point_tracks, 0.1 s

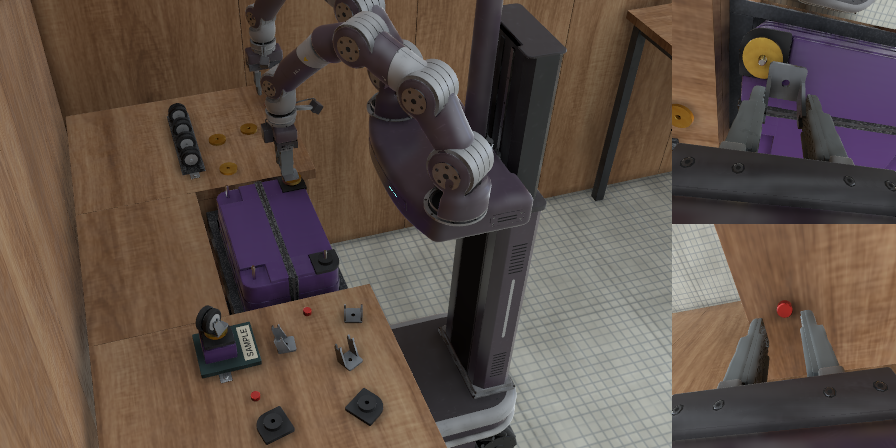R -193 -379 2286, 1 75 66, -96 20 -21, 34. L -121 -142 1931, 1 75 66, 29 63 -72, 37. Base. Camera 1273, -1 -75 -66
0: (262.5, 48.6, 2.207)
1: (275.0, 85.5, 2.291)
2: (256.2, 88.7, 2.280)
10: (280.6, 120.2, 1.852)
11: (286.6, 169.8, 1.911)
12: (280.6, 155.8, 1.952)
base: (0.000, 0.000, 0.000)

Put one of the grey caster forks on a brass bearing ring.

0: (262.5, 48.9, 2.207)
1: (274.9, 85.6, 2.292)
2: (256.1, 88.7, 2.281)
10: (280.6, 120.3, 1.852)
11: (286.0, 168.6, 1.914)
12: (281.1, 157.1, 1.948)
